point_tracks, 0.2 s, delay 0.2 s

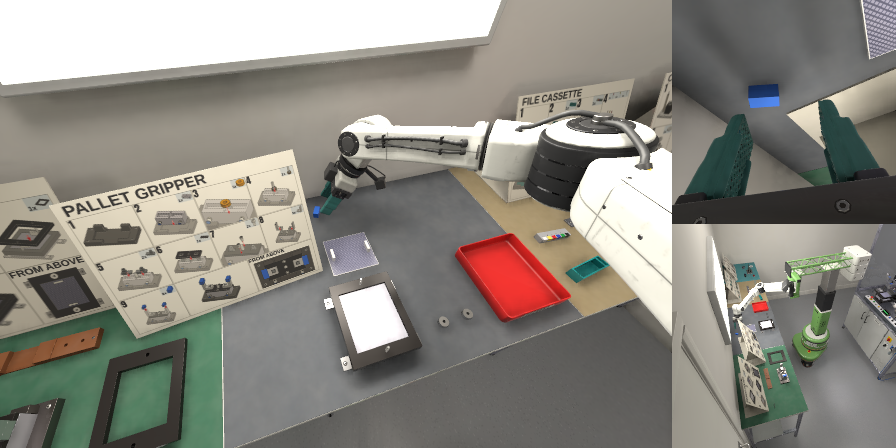R -25 -62 693, -46 58 68, 2 77 -64, 54. Base. Head -22 50. Camera 570, 0 -64 -77
0: (347.2, 169.1, 0.612)
1: (325.9, 191.3, 0.717)
2: (325.7, 210.4, 0.669)
base: (0.000, 0.000, 0.000)
head: (-0.377, 0.881)

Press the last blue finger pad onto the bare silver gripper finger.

0: (343.2, 173.3, 0.634)
1: (321.8, 190.3, 0.741)
2: (317.2, 208.6, 0.694)
head: (-0.379, 0.879)
